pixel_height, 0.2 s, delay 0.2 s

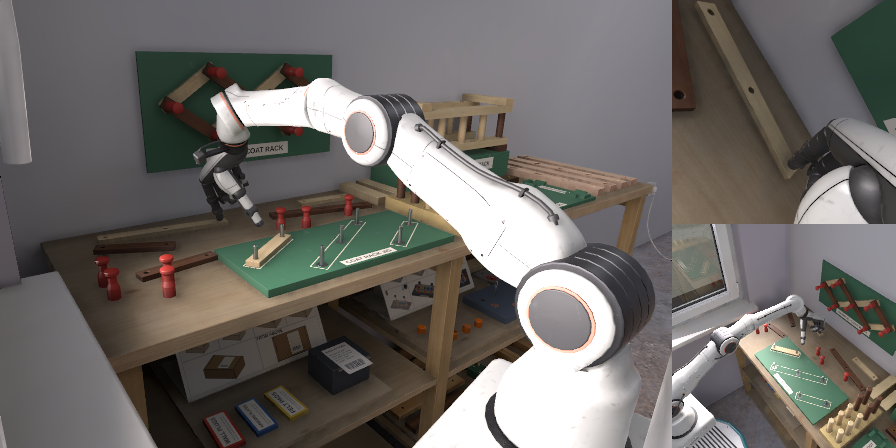R -228 403 1159, 33 94 12, -72 17 67, 96, tips 22 -13 176, 21 145 177, 9 62 105, -14 57 93, -30 55 85. Base. Camera 444, 1 34 94, 100 -3 0

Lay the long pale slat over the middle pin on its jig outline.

R240219040500514499499t500500500i501502499m500500500r500500499l500500499
